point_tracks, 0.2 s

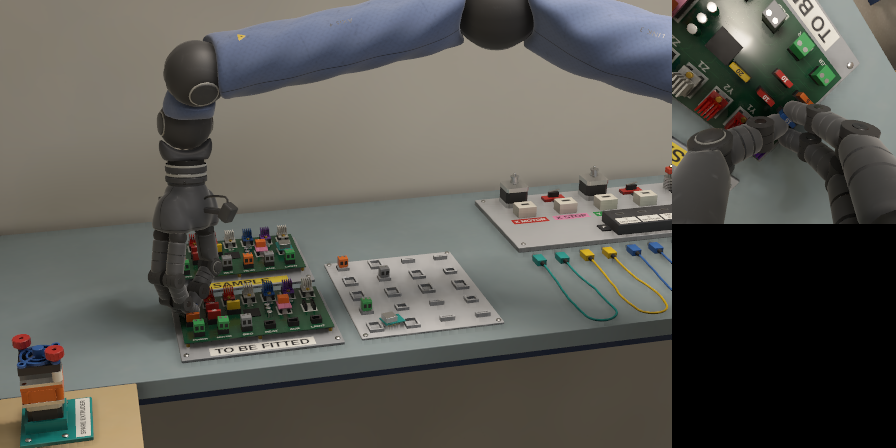R -216 114 1642, -1 98 19, -57 15 -81, 0, tips 0 -7 175, 15 9 177, -15 5 176. Base. Camera 774, -1 -92 -39
0: (186.1, 220.7, 1.619)
1: (192.3, 299.6, 1.650)
2: (183.2, 302.5, 1.634)
3: (0.000, -0.007, 0.175)
4: (0.015, 0.009, 0.177)
5: (-0.015, 0.005, 0.176)
base: (0.000, 0.000, 0.000)

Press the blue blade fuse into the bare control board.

0: (185.9, 222.4, 1.620)
1: (191.9, 301.2, 1.651)
2: (182.8, 304.1, 1.635)
3: (0.000, -0.008, 0.175)
4: (0.015, 0.008, 0.177)
5: (-0.015, 0.007, 0.177)
